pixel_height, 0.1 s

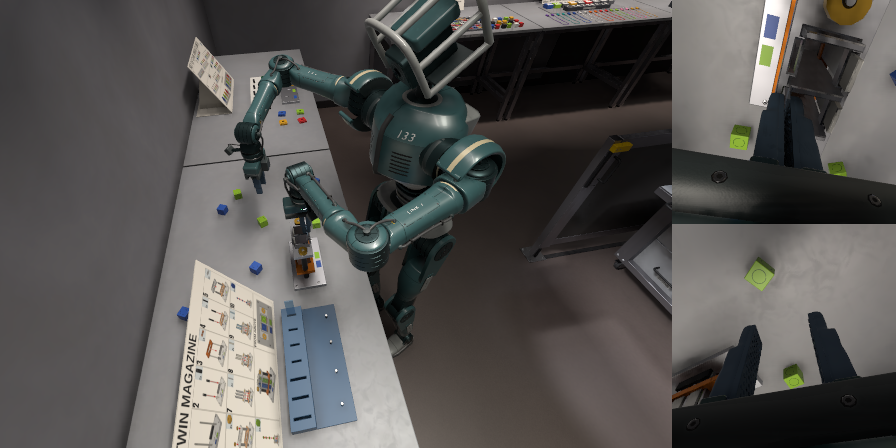R -271 749 862, 1 100 1, 7 -1 100, 40. L -103 760 672, 1 100 -1, -98 1 -18, 3. Base. Camera 919, -1 74 67, 100 1 0

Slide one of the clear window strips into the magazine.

R260185169 L305228156501500500497 B500500500
